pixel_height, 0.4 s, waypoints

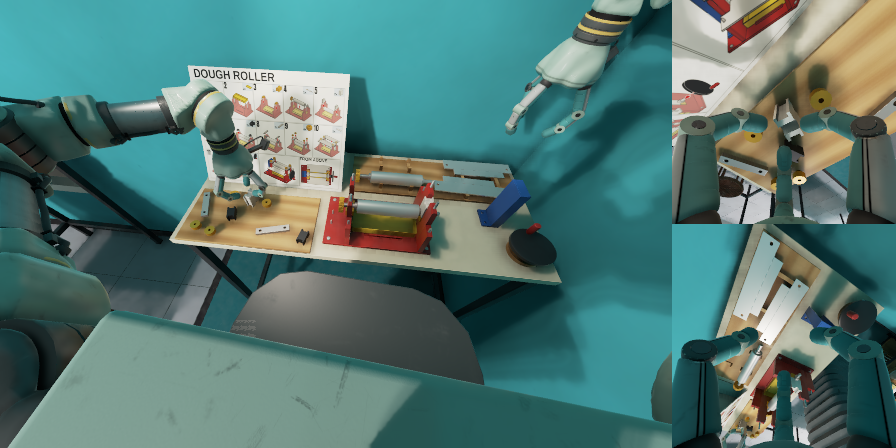R 418 281 458, 0 100 0, -12 0 -99, 66, tips 0 -41 147, 36 21 146, -36 20 146. L -246 465 424, 0 100 0, 94 0 -33, 40, tips 0 28 132, 24 -14 133, -24 -14 132. Base. Camera 511, 0 83 56, 100 0 0

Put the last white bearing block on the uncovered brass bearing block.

R526123230500500500501t500501500i500500500m500500500 L248194037500500500500t500500500i499500500m501500500 B500500500
